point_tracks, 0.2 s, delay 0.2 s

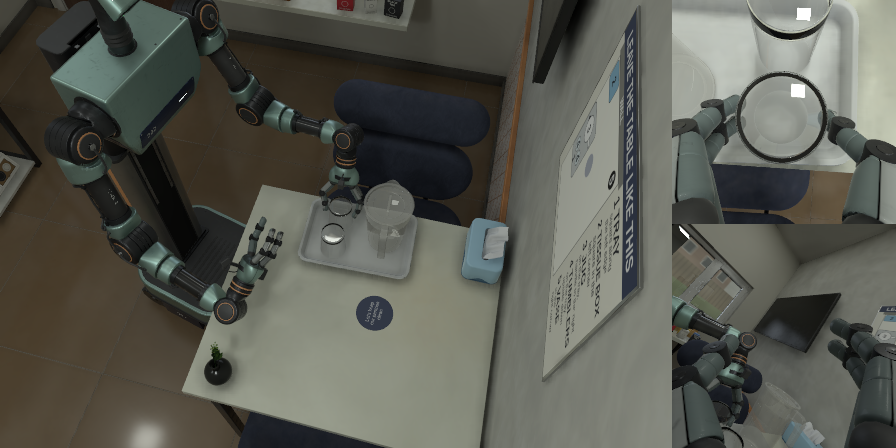R -172 13 1486, 43 -89 -11, 40 30 -86, 90, tips 0 -54 145, 12 52 147, -12 53 147. L 13 -46 1786, -10 86 49, -98 -18 12, 75, tips 0 44 145, 12 -47 147, -12 -49 147. Base. Camera 1580, -1 -51 -86
0: (248.1, 269.6, 1.500)
1: (261.3, 221.6, 1.533)
2: (274.3, 235.0, 1.439)
3: (0.000, -0.054, 0.145)
4: (0.012, 0.052, 0.147)
5: (-0.012, 0.053, 0.147)
10: (343.4, 172.6, 1.727)
11: (324.1, 205.3, 1.792)
12: (354.3, 210.8, 1.781)
13: (0.000, 0.044, 0.145)
14: (0.012, -0.047, 0.147)
15: (-0.012, -0.049, 0.147)
base: (0.000, 0.000, 0.000)

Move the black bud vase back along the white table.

0: (228.6, 266.9, 1.485)
1: (246.5, 226.2, 1.563)
2: (263.1, 229.9, 1.459)
3: (0.000, -0.059, 0.145)
4: (0.012, 0.058, 0.146)
5: (-0.012, 0.058, 0.146)
10: (344.0, 162.9, 1.700)
11: (322.9, 196.2, 1.766)
12: (356.6, 202.3, 1.753)
13: (0.000, 0.051, 0.145)
14: (0.012, -0.050, 0.147)
15: (-0.012, -0.050, 0.147)
